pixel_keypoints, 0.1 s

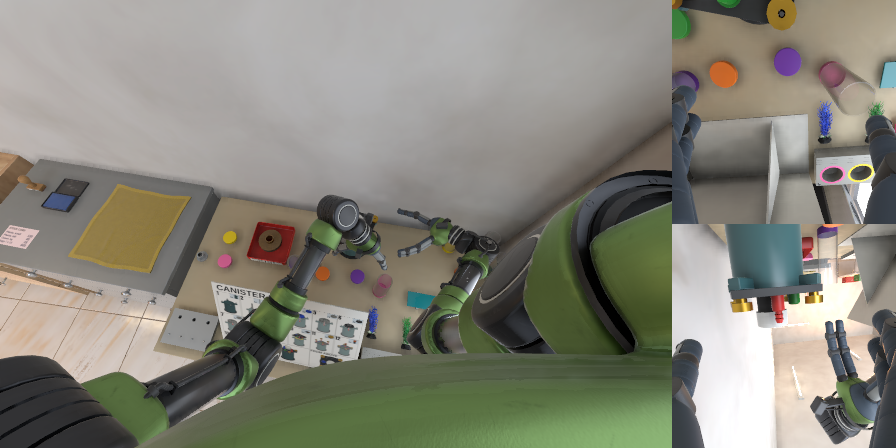R 213 25 888, -97 2 24, -9 89 -45, 126, tips 0 -75 145, 12 74 147, -12 74 147. L 69 98 808, 0 45 89, 93 32 -16, 126, tips 0 75 145, 12 -74 147, -12 -74 147. Base. Head -14 63. Camera 984, 0 -46 -89

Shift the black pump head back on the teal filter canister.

R604509501t500500500i500500500m500500500 L526532497546568497499544497t500500500i500501500m500501500 B500500500 E500500
